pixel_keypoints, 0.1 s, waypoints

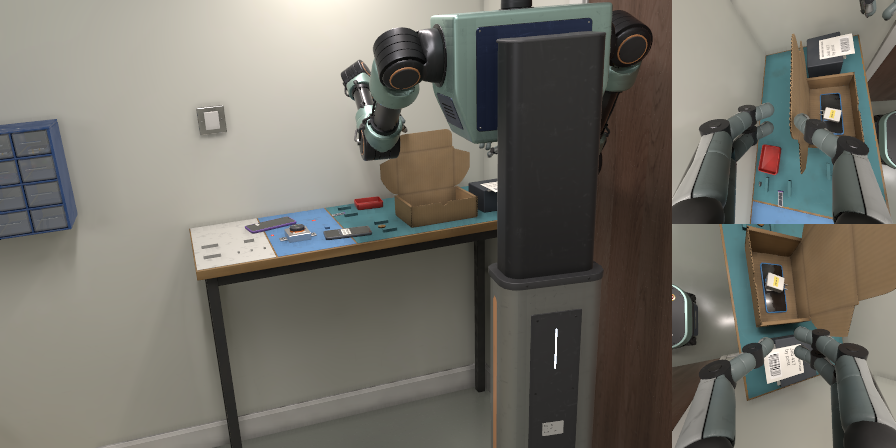R 457 -226 1896, -39 73 57, -19 -66 72, 22, tips 0 -20 146, 12 19 147, -12 19 147. L 201 -306 1960, 61 51 61, 27 59 -76, 22, tips 0 20 146, 12 -19 146, -12 -19 146. Base. Camera 639, -8 -95 -32

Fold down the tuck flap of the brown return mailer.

R645300548623351534616339538t500499500i500500500m500500500 L542315500567357498561346501t500500499i500501500m500499500 B500500500
